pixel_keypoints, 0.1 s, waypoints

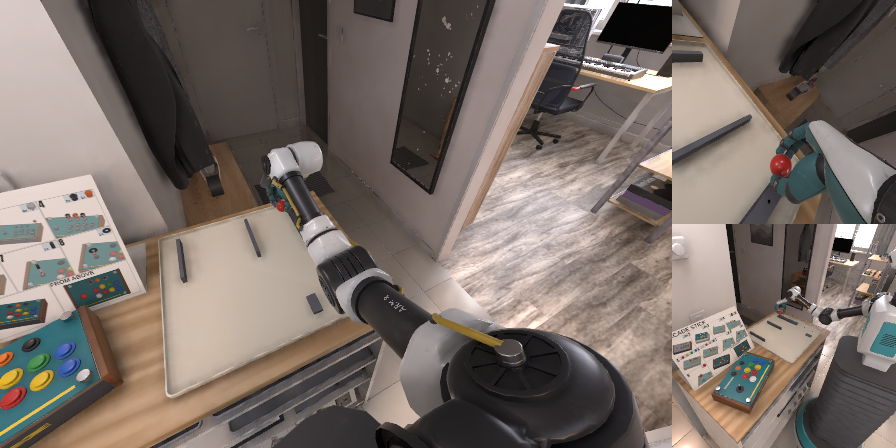R -162 -57 824, -1 72 69, -72 -48 49, 28, tips 15 26 124, 24 68 125, 6 69 125, -10 41 57, -21 39 52. Base. Head -38 42. Camera 611, 2 -73 -69

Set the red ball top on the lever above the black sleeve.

R445403442455462455445456441t501509498i499495499m500495499r500500500l500501499 B500500499 E503499
